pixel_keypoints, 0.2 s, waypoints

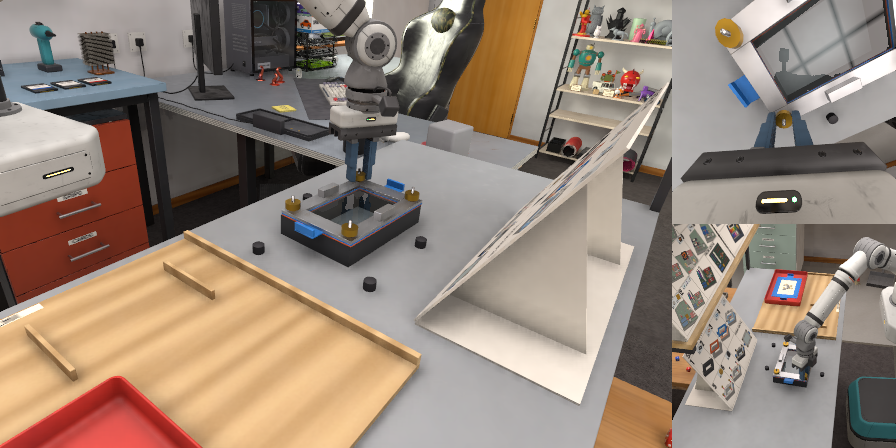R 42 -93 833, -6 88 47, -90 16 -41, 22. Base. Camera 369, 6 -88 -47

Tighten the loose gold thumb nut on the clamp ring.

R528325500530426482514420518 B500500500
